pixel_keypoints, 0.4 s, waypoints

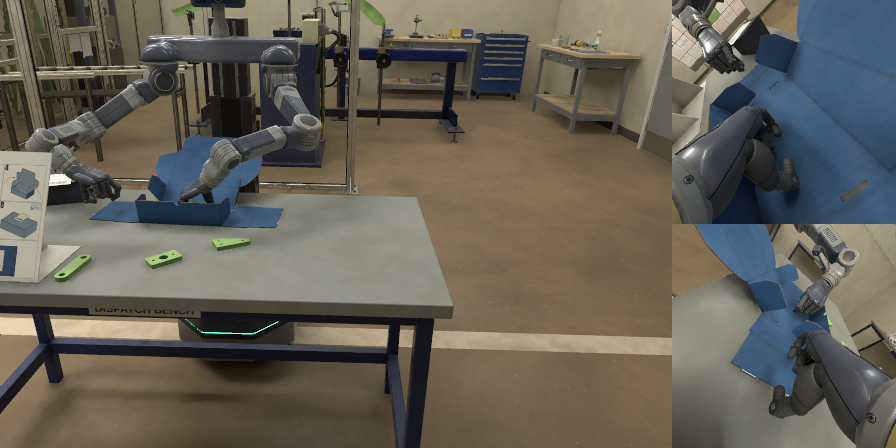R -702 -63 1563, 16 91 38, 99 -11 -13, 29, tips 16 16 107, 16 77 107, 6 44 74, -10 40 66, -22 39 60. L -414 -22 1554, 0 90 44, 98 9 -18, 23, tips 18 -20 106, 17 -73 106, 6 -44 73, -10 -41 65, -22 -40 58. Base. Camera 601, 2 -92 -40

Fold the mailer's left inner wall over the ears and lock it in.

R260425506266482506281479506t500500500i500499500m500500500r500500500l500500500 L359439505372496505355493506t499501501i499498501m500500500r500500500l501500499
